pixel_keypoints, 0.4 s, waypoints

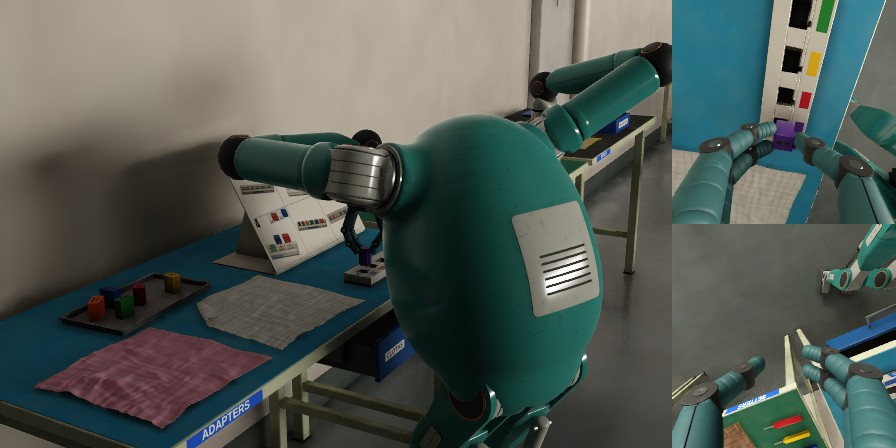R 509 -106 2147, 2 96 27, -80 18 -57, 40, tips 0 -29 145, 12 28 146, -12 28 146. L 68 52 1980, 0 97 25, 91 10 -40, 18, tips 0 18 145, 12 -16 146, -12 -18 147. Base. Camera 1481, -2 -96 -28

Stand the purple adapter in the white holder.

R703364500709432499695438501t500500500i500500500m500500500 L526460500530537502521535499t500493498i500503499m500509497 B500500500
